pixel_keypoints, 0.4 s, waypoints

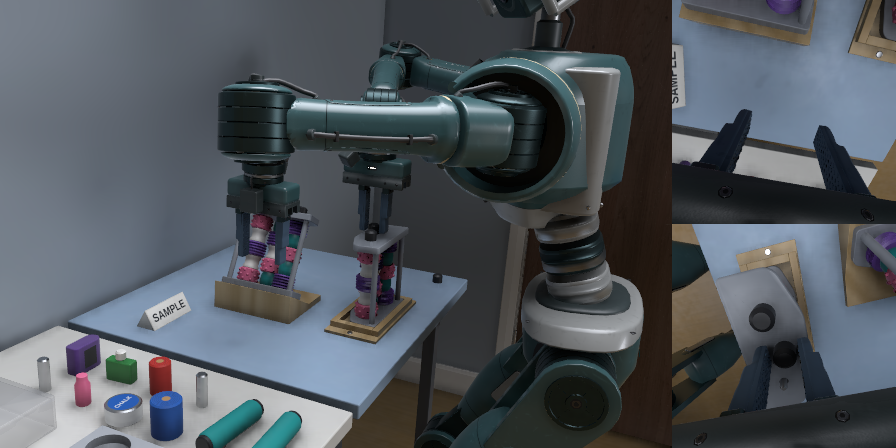R 68 1 1208, -4 96 28, -90 -16 41, 27. L -122 47 1113, -5 96 28, 89 17 -42, 60. Base. Camera 510, 4 -96 -28

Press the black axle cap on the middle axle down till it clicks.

R542396500551499498523491501 L428435499446548500405534499 B500500500
